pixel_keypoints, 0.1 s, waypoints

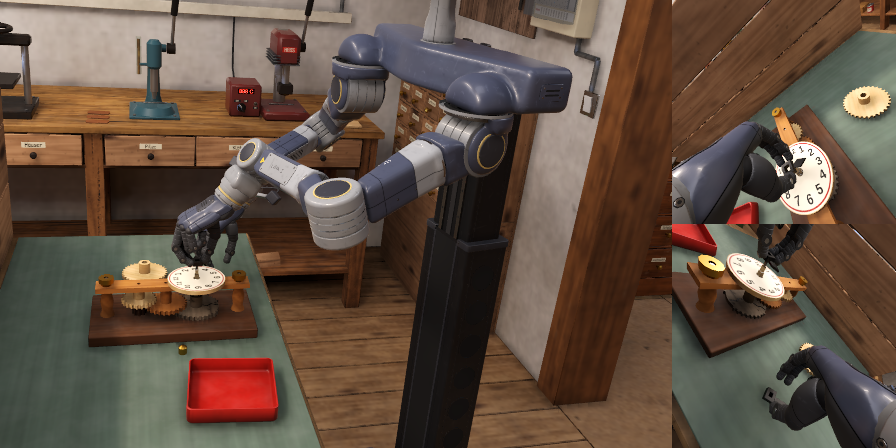R -272 83 1651, -9 92 38, -77 18 -61, 32, tips 15 23 125, 24 70 125, 7 70 125, -10 43 59, -22 40 54. L -276 67 1427, -9 92 37, 96 -2 28, 15, tips 15 -31 124, 23 -61 125, 6 -60 125, -9 -40 58, -21 -40 52. Base. Camera 777, 9 -92 -38

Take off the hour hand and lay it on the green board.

R355457487367529486342534487t500497500i500503500m500503500r500497505l500499504 L368472458371559457361558463t501490497i499506498m500505498r500500500l500500500 B500500500
